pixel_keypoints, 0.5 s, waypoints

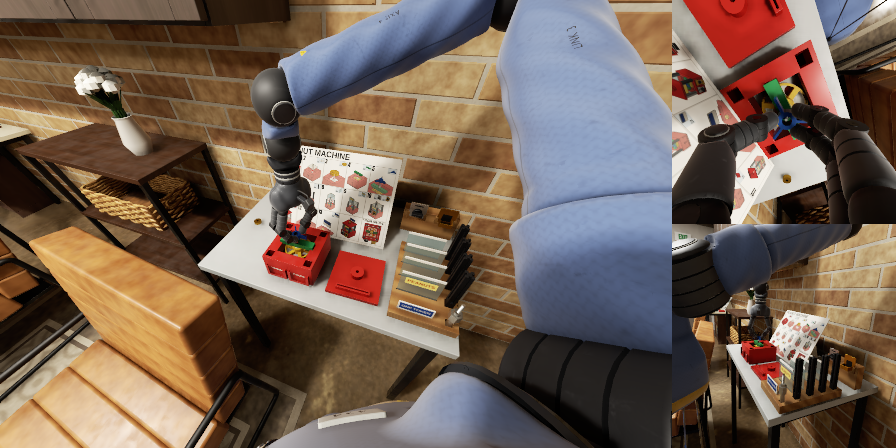R -114 22 652, 0 73 68, -76 44 -48, 15, tips 0 -19 176, 15 18 177, -15 19 177. Base. Head -19 43. Camera 575, 0 -72 -69

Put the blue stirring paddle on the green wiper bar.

R455461505463508499457513510t500507497i500494498m500493498 B500500500
